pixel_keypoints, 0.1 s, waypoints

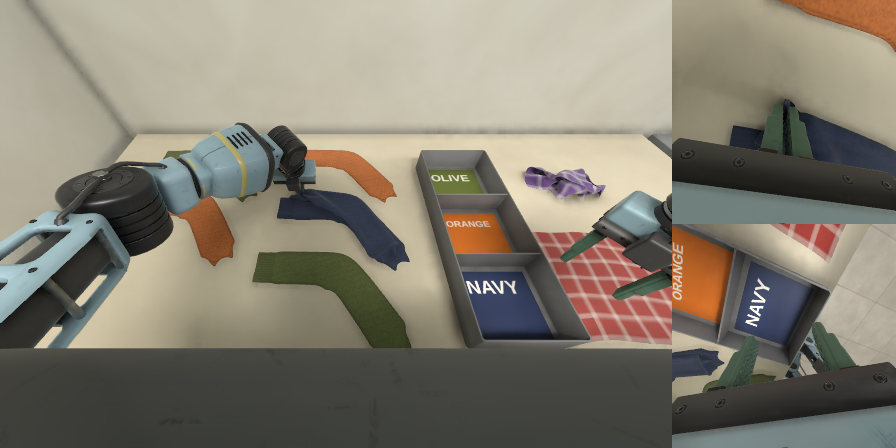R 399 74 376, 0 59 80, 58 66 -48, 65. L -110 -108 733, 0 28 96, 100 -1 1, 5. Base. Head 0 54. Camera 1347, 0 -59 -81

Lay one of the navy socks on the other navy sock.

R846500500729540500790602501 L455407460468439467456439466 B500500500 E500497
